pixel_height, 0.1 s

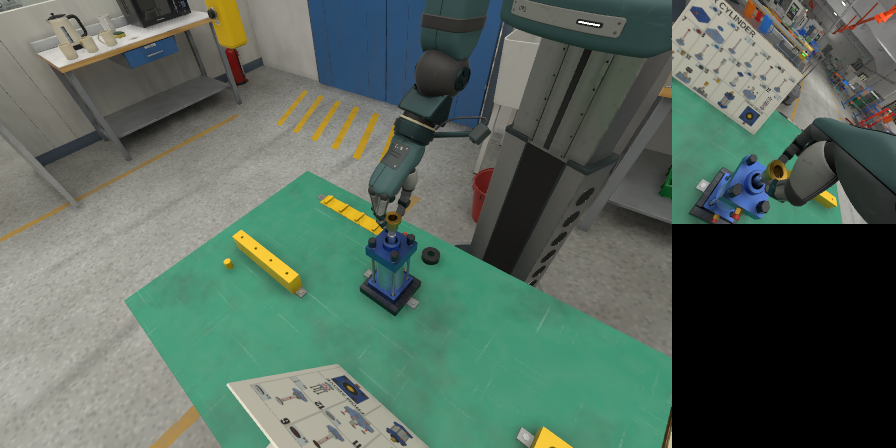R 55 408 395, 0 100 0, -77 0 -63, 15, tips 14 25 124, 15 65 126, 6 45 62. Base. Camera 645, -8 72 69, 99 11 0

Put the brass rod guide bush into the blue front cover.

R391220226500500500485t501514497i502486496m500500501 B500500500
